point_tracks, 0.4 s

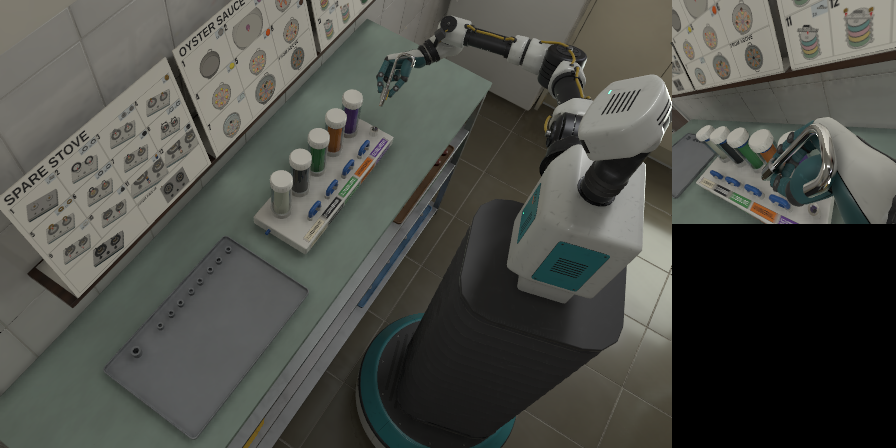R 137 -366 1689, -40 91 5, -90 -40 16, 6, tips 15 33 125, 24 60 126, 5 48 122, -10 43 56, -22 42 51. Base. Camera 1485, 8 -51 -86
0: (402.9, 48.9, 1.683)
1: (389.5, 91.3, 1.687)
2: (380.7, 87.8, 1.691)
3: (0.015, 0.033, 0.125)
4: (0.024, 0.060, 0.126)
5: (0.005, 0.048, 0.122)
6: (-0.010, 0.043, 0.056)
7: (-0.022, 0.042, 0.051)
base: (0.000, 0.000, 0.000)

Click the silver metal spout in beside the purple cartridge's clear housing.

0: (402.7, 48.9, 1.683)
1: (388.2, 91.0, 1.687)
2: (381.5, 88.3, 1.690)
3: (0.020, 0.046, 0.121)
4: (0.021, 0.047, 0.121)
7: (-0.021, 0.041, 0.052)
base: (-0.002, -0.008, 0.000)
